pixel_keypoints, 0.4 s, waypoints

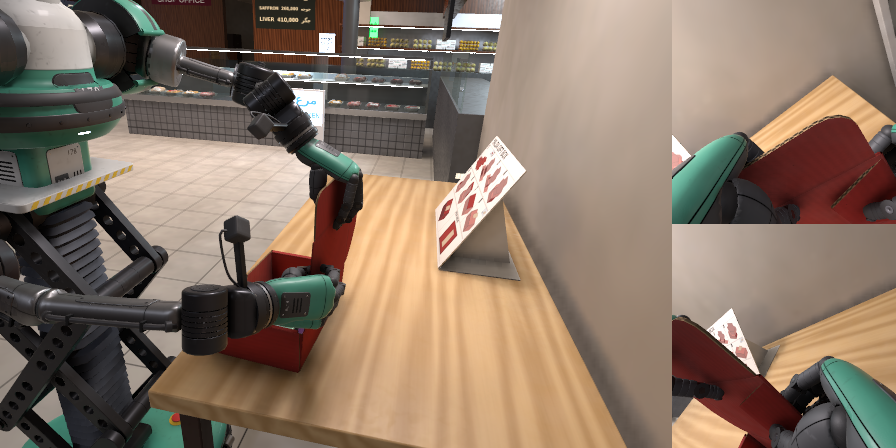R -31 75 646, 5 -16 99, 99 14 -3, 5, tips 15 37 122, 21 57 124, 4 58 124, -13 57 122, -27 58 109. L 3 -3 676, 3 92 38, -98 -4 17, 0, tips 14 -34 124, 20 -45 123, 4 -48 123, -13 -50 121, -28 -54 109. Base. Camera 487, 4 -92 -39

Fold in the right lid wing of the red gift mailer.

R469612489467571490480573492t500499500i500500499m500499499r500501500l500502500 L499396506495502506506503506t505470487i498516491m501506497r500503499l500500500 B500500500
